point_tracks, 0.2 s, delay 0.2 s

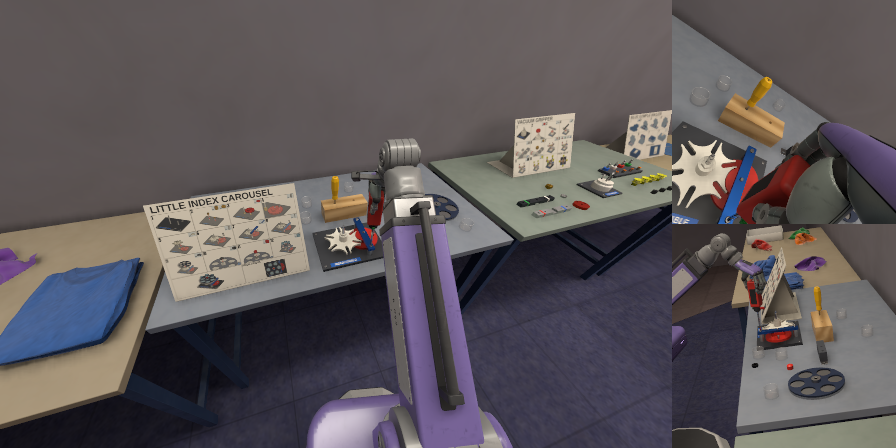R 115 -60 677, 1 76 65, -2 -65 76, 35, tips 23 18 122, 21 69 123, 4 68 123, -14 65 119, -28 64 108. Base. Camera 644, 0 -74 -67
0: (377.6, 166.5, 0.598)
1: (374.3, 208.6, 0.656)
2: (371.6, 197.9, 0.698)
3: (0.023, 0.018, 0.122)
4: (0.021, 0.069, 0.123)
5: (0.004, 0.068, 0.123)
6: (-0.014, 0.065, 0.119)
7: (-0.028, 0.064, 0.108)
base: (0.000, 0.000, 0.000)

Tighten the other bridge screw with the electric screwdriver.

0: (377.5, 165.6, 0.593)
1: (374.8, 206.3, 0.658)
2: (370.7, 198.9, 0.686)
3: (0.025, 0.056, 0.107)
4: (0.020, 0.043, 0.115)
5: (0.004, 0.056, 0.119)
6: (-0.012, 0.063, 0.118)
